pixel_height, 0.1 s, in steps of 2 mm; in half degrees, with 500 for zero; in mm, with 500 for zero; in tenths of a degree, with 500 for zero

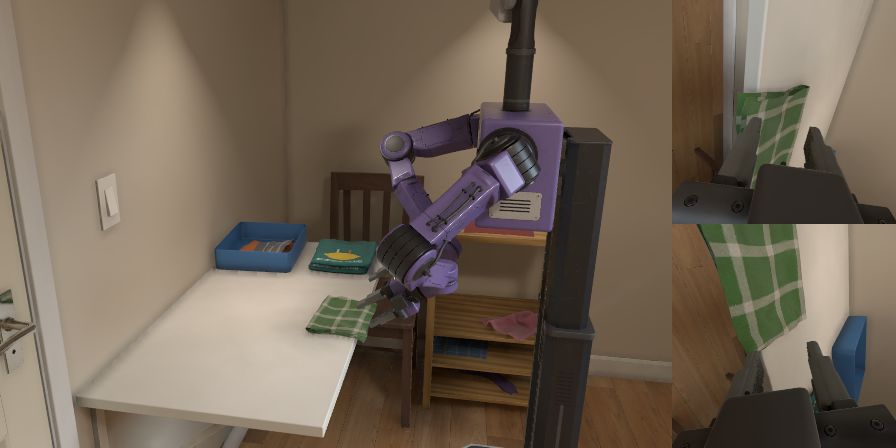R 117 683 1562, -82 55 18, -54 -84 12, 47. L 79 683 1392, -82 55 18, -54 -84 12, 47. Base. Camera 1526, 0 31 95, 100 0 0

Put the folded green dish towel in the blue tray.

R385288418504500521500 L375316417506500522500 B500500500
